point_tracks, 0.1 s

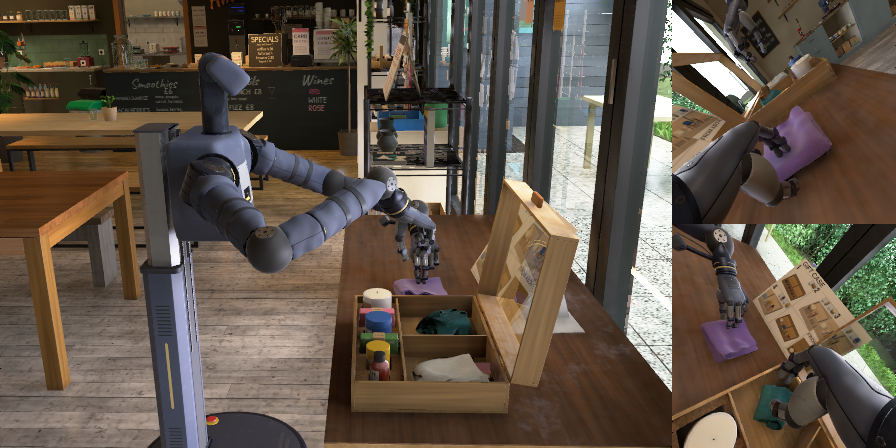R 185 72 1607, 2 95 30, 85 -18 50, 30, tips 15 24 124, 24 69 125, 6 69 125, -10 40 66, -21 39 60. L 238 155 1900, 3 100 -3, -4 3 100, 39, tips 15 -20 124, 24 -74 126, 6 -74 125, -10 -40 66, -22 -39 59. Base. Camera 743, -2 -95 -30
0: (412.6, 205.1, 1.571)
1: (403.7, 255.1, 1.594)
2: (420.1, 251.0, 1.619)
3: (0.015, 0.024, 0.124)
4: (0.024, 0.069, 0.125)
5: (0.006, 0.069, 0.125)
6: (-0.010, 0.040, 0.066)
7: (-0.021, 0.039, 0.060)
10: (417.3, 235.3, 1.904)
11: (416.9, 276.9, 1.930)
12: (420.3, 278.0, 1.871)
13: (0.015, -0.020, 0.124)
14: (0.024, -0.074, 0.126)
15: (0.006, -0.074, 0.125)
16: (-0.010, -0.040, 0.066)
17: (-0.022, -0.039, 0.059)
base: (0.000, 0.000, 0.000)

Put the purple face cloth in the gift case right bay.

0: (412.6, 205.0, 1.571)
1: (403.6, 255.1, 1.594)
2: (420.1, 250.9, 1.619)
5: (0.006, 0.068, 0.126)
10: (417.2, 236.5, 1.905)
11: (416.9, 278.1, 1.932)
12: (420.3, 279.2, 1.872)
13: (0.015, -0.020, 0.125)
17: (-0.021, -0.040, 0.058)
